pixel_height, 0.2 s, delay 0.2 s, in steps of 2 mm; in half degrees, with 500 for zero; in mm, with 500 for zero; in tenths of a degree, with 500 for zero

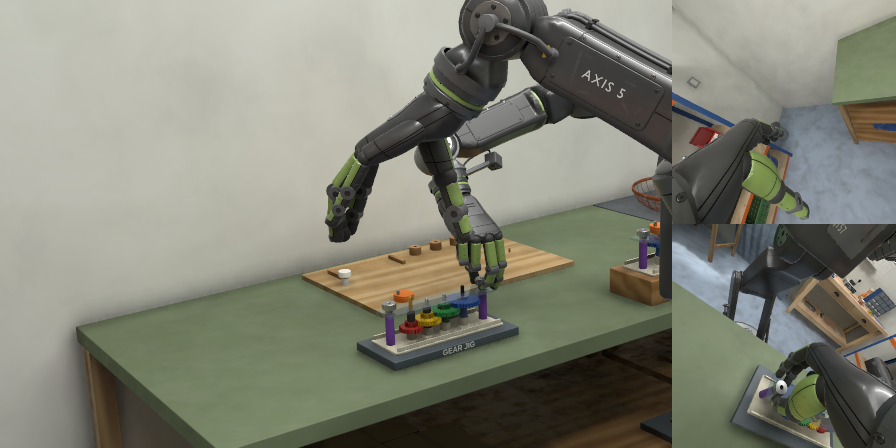R 202 577 1719, -1 100 -1, 46 0 -89, 21, tips 15 27 124, 24 66 126, 6 60 125, -10 40 66, -22 40 59. L 49 293 1042, 0 100 0, 94 0 -34, 96, tips 15 12 123, 21 -106 124, 4 -106 125, -13 -107 122, -28 -104 102. Base. Camera 1517, -2 26 96, 100 6 0

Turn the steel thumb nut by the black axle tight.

R481278470500534499489t501510497i499494498m500494497r500501498l501500499 L404226612500500500500 B500500500
